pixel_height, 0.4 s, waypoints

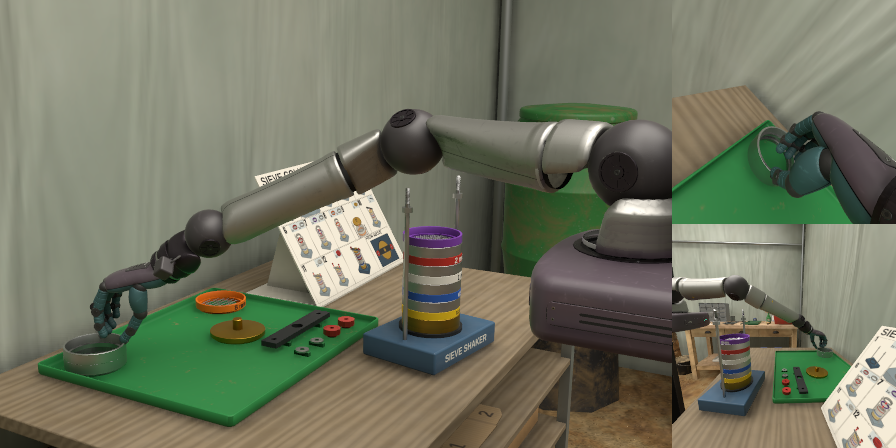R -363 478 1270, -25 97 5, -95 -26 17, 19, tips 15 30 124, 21 64 125, 4 64 125, -13 65 122, -28 67 110. Base. Camera 551, 0 23 97, 100 0 0

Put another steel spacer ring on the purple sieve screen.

R116348046500500500501t500500500i500500500m500500500r500500500l500500500 B500500500
